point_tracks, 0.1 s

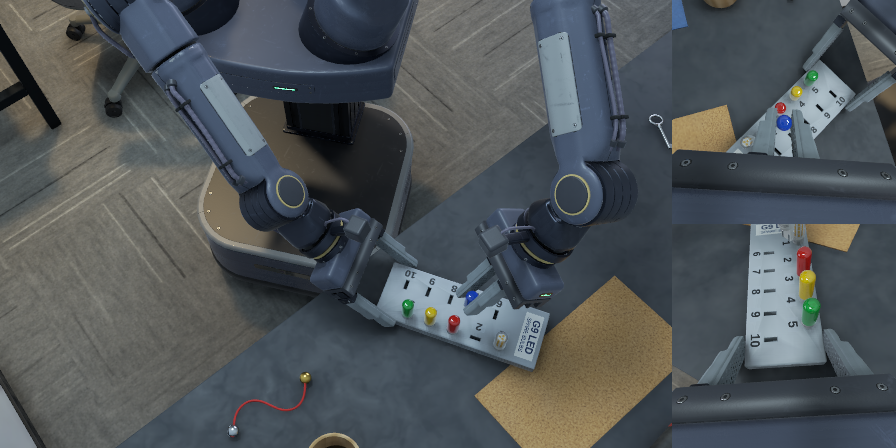R 84 91 1035, 73 54 42, -37 82 -43, 84. L 170 94 938, -45 57 69, -31 -82 48, 15. Camera 974, -5 -48 -88
0: (332.2, 242.7, 0.985)
1: (407.5, 257.2, 1.058)
2: (382.7, 321.5, 1.013)
10: (530.7, 245.3, 0.855)
11: (464.9, 285.8, 0.946)
12: (475.8, 309.7, 0.929)

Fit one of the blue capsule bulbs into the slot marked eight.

0: (332.2, 242.6, 0.985)
1: (406.3, 260.1, 1.056)
2: (383.8, 318.3, 1.015)
10: (520.3, 231.2, 0.865)
11: (459.4, 282.3, 0.949)
12: (471.7, 300.3, 0.936)
